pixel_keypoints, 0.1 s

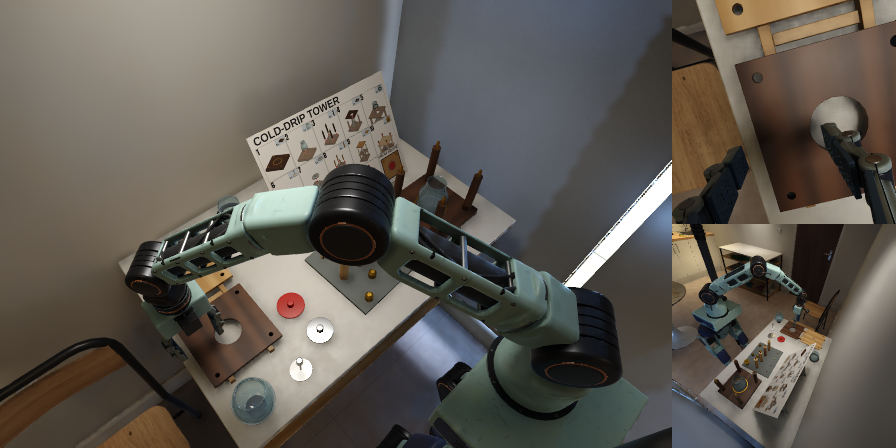R -283 239 880, -1 60 80, 75 -52 41, 74. Base. Camera 914, 1 -60 -80

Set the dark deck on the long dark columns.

R348633503343693503383650503 B500500500
